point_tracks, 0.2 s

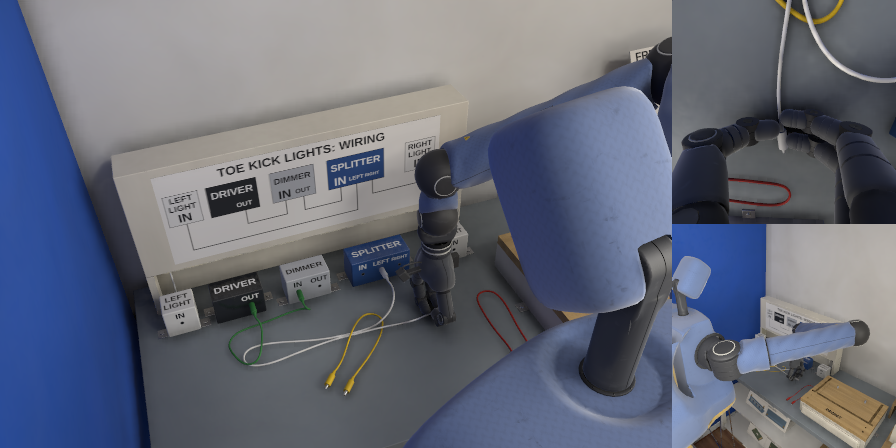R 209 190 1383, 6 78 62, -31 -58 75, 3, tips 0 -16 158, 15 5 160, -15 13 160. Base. Camera 1030, -6 -78 -63
0: (434.1, 270.4, 1.308)
1: (434.3, 315.0, 1.374)
2: (429.8, 307.8, 1.391)
3: (0.000, -0.016, 0.158)
4: (0.015, 0.005, 0.160)
5: (-0.015, 0.013, 0.160)
base: (0.000, 0.000, 0.000)

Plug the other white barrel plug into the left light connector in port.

0: (434.3, 268.1, 1.304)
1: (434.2, 312.4, 1.371)
2: (430.3, 306.1, 1.386)
3: (0.000, -0.008, 0.155)
4: (0.015, 0.001, 0.157)
5: (-0.015, 0.007, 0.157)
